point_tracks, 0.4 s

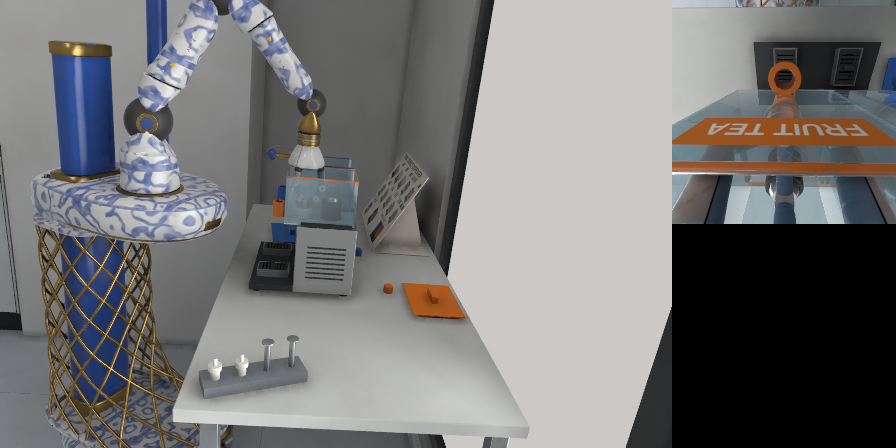R -87 -61 1382, -11 95 31, 47 -22 86, 15, tips 0 -14 145, 13 9 146, -13 9 145. Base. Camera 1349, 9 -94 -32
0: (306.1, 154.8, 1.345)
1: (298.5, 200.9, 1.367)
2: (305.4, 198.5, 1.397)
3: (0.000, -0.014, 0.145)
4: (0.013, 0.009, 0.146)
5: (-0.013, 0.009, 0.145)
base: (0.000, 0.000, 0.000)

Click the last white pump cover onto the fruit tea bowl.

0: (305.9, 154.0, 1.344)
1: (297.9, 200.3, 1.364)
2: (305.7, 197.6, 1.398)
3: (0.000, -0.017, 0.145)
4: (0.015, 0.010, 0.145)
5: (-0.015, 0.010, 0.146)
